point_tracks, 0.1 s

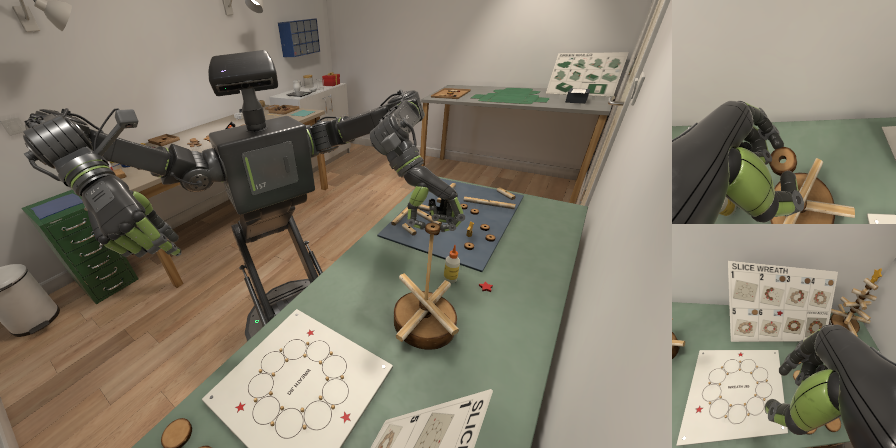R -276 31 535, 46 62 64, 47 44 -77, 18, tips 15 23 124, 15 70 125, 6 43 75, -10 40 66, -21 39 60. L 199 18 649, -4 99 13, -95 -8 29, 16, tips 17 -24 106, 18 -66 108, 6 -43 71, -10 -40 63, -22 -40 57. Base. Camera 671, -9 -83 -55
0: (105.5, 193.4, 0.459)
1: (170.5, 236.2, 0.550)
2: (172.2, 247.2, 0.520)
3: (0.015, 0.023, 0.124)
4: (0.015, 0.070, 0.125)
5: (0.006, 0.043, 0.075)
6: (-0.010, 0.040, 0.066)
7: (-0.021, 0.039, 0.060)
10: (437.3, 172.2, 0.633)
11: (423.3, 230.9, 0.654)
12: (441.4, 232.5, 0.643)
13: (0.017, -0.024, 0.106)
14: (0.018, -0.066, 0.108)
15: (0.006, -0.043, 0.071)
16: (-0.010, -0.040, 0.063)
17: (-0.022, -0.040, 0.057)
base: (0.000, 0.000, 0.000)

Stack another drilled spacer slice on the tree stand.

0: (105.7, 193.0, 0.459)
1: (170.6, 236.0, 0.550)
2: (172.2, 246.8, 0.521)
3: (0.015, 0.024, 0.124)
10: (437.0, 175.7, 0.634)
11: (423.2, 234.1, 0.655)
12: (440.9, 235.7, 0.645)
14: (0.018, -0.064, 0.108)
15: (0.006, -0.043, 0.072)
16: (-0.010, -0.040, 0.064)
17: (-0.021, -0.040, 0.057)
